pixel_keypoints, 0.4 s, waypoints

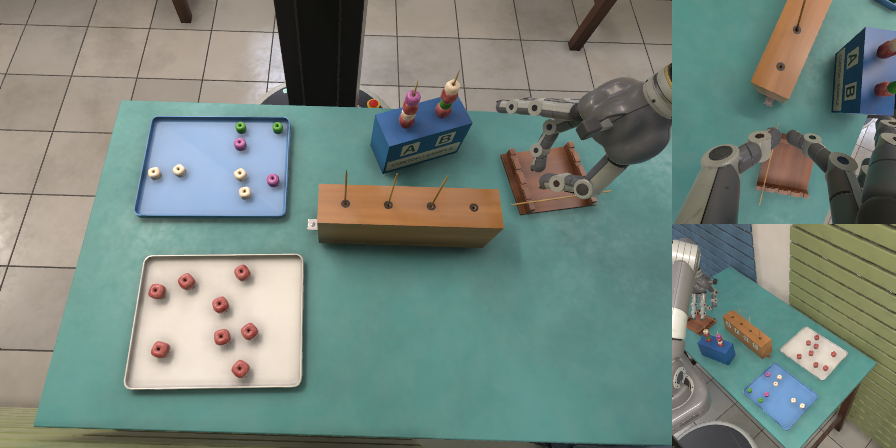R 331 -84 644, -33 37 87, -33 -91 26, 5, tips 0 -16 175, 30 119 162, 0 13 176, -30 119 162. Base. Camera 1512, 1 -37 -93

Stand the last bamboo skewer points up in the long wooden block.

R747410618715461616710438616t500501500i500503497m500500501r500504496 B500500500
